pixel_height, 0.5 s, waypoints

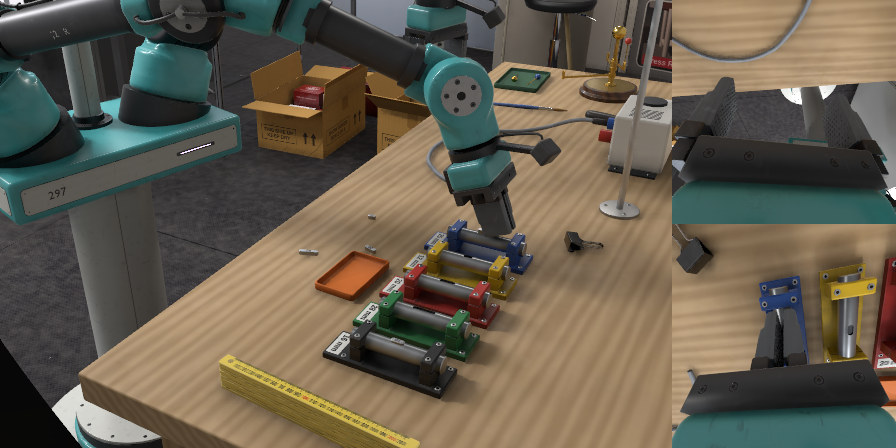R 214 461 867, 32 93 -19, -50 0 -86, 5. L 160 335 1188, 0 100 0, -72 0 -70, 94. Camera 517, -1 47 88, 100 1 0

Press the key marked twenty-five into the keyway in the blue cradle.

R497225053497500499499 L433066182
